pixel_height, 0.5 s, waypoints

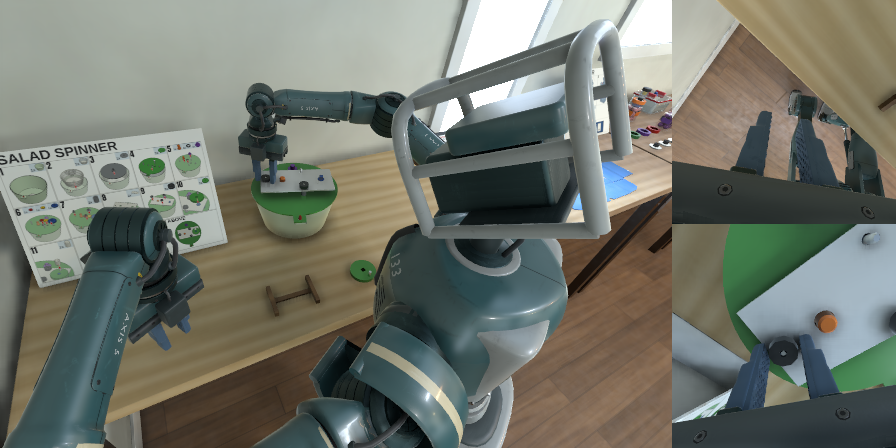R -141 540 752, 0 100 0, 98 0 -20, 30. L -205 494 269, 0 100 -1, 56 1 83, 24. Base. Camera 695, 6 68 73, 100 -9 0

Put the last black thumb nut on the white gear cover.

R266171170500501500504 L166333194500489500518 B500500500
